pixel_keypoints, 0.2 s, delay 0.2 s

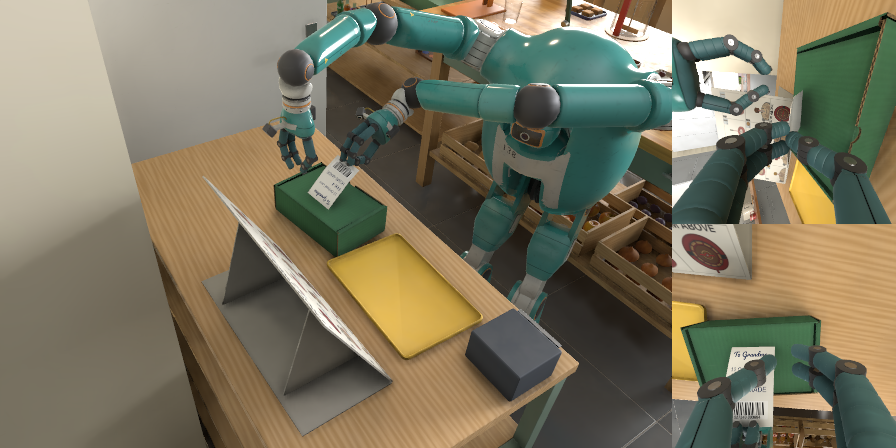R -84 -136 1273, -2 75 67, -66 -51 55, 15, tips 0 -17 145, 12 16 147, -12 16 147. L 29 -149 1294, -68 70 -20, 29 52 81, 0, tips 0 10 143, 12 -2 144, -12 -1 144. Base. Camera 888, 2 -76 -65

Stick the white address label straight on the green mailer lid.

R462344500t500500500i500500500m500500499 L539367501506422501503415501t500478487i500518490m500518490 B500500500
